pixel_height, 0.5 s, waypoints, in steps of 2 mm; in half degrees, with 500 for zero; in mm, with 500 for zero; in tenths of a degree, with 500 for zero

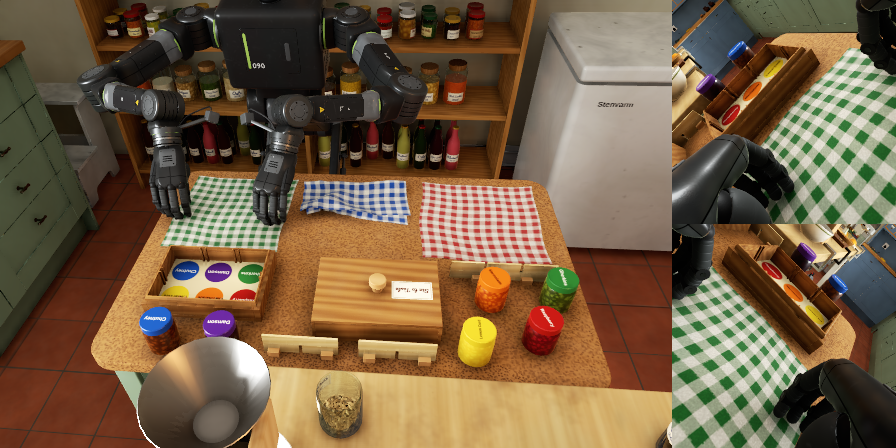R -360 714 890, 0 100 -3, 14 -4 -99, 35, tips 15 20 124, 21 68 125, 4 71 125, -13 67 122, -28 69 109. L -165 715 864, -1 100 -3, 38 3 92, 35, tips 14 -20 124, 21 -69 125, 4 -70 126, -12 -68 122, -28 -70 110. Base. Camera 1590, -2 66 75, 100 3 0

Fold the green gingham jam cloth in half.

R185207436499500500495t500505499i500500500m500498500r500500500l500500500 L271213436500500500479t502490498i500505500m500503499r500503500l500504500 B500500500
